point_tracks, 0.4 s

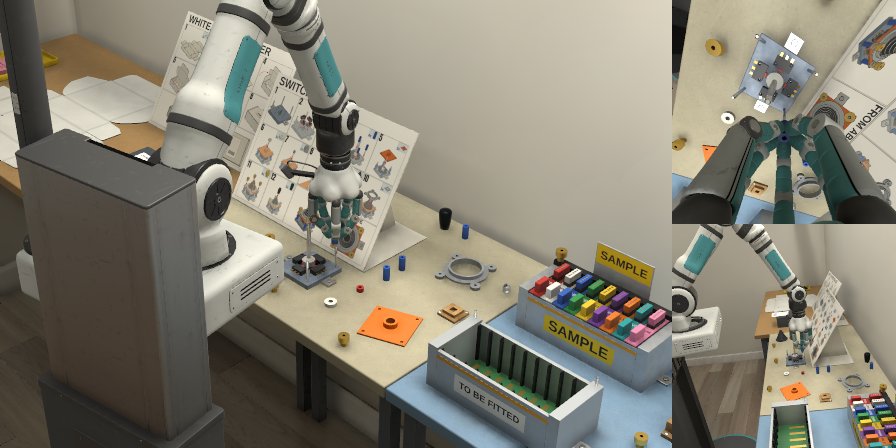R -1 12 2167, 0 86 52, 94 -17 28, 8, tips 0 -13 147, 14 -5 144, 8 9 147, -7 8 146, -11 -4 146. Base. Camera 2034, 0 -86 -52
0: (334.5, 176.2, 2.105)
1: (327.9, 230.5, 2.163)
2: (341.1, 228.0, 2.171)
3: (0.000, -0.013, 0.147)
4: (0.014, -0.005, 0.144)
5: (0.008, 0.009, 0.147)
6: (-0.007, 0.008, 0.146)
7: (-0.011, -0.004, 0.146)
base: (0.000, 0.000, 0.000)

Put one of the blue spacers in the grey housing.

0: (335.4, 177.4, 2.107)
1: (330.7, 231.4, 2.166)
2: (340.2, 229.6, 2.172)
3: (0.000, -0.003, 0.141)
4: (0.006, -0.002, 0.140)
5: (-0.003, -0.002, 0.138)
6: (0.001, -0.002, 0.139)
7: (0.002, 0.000, 0.139)
